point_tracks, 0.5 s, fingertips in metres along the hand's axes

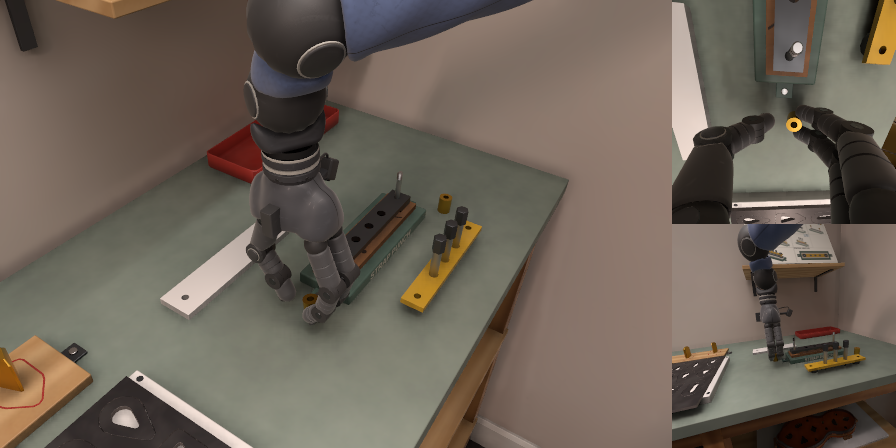R -42 86 694, 2 80 59, 84 31 -45, 25, tips 0 -24 177, 15 24 178, -15 24 178. Base. Camera 1403, 4 -78 -62
0: (294.5, 213.8, 0.623)
1: (285.9, 286.6, 0.705)
2: (315.9, 300.0, 0.684)
3 thumb: (0.000, -0.024, 0.177)
4 index: (0.015, 0.024, 0.178)
5 middle: (-0.015, 0.024, 0.178)
base: (0.000, 0.000, 0.000)

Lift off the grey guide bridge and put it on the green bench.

0: (331.0, 139.1, 0.625)
1: (318.6, 220.3, 0.705)
2: (345.2, 230.6, 0.689)
3 thumb: (0.000, -0.020, 0.175)
4 index: (0.015, 0.020, 0.177)
5 middle: (-0.015, 0.019, 0.177)
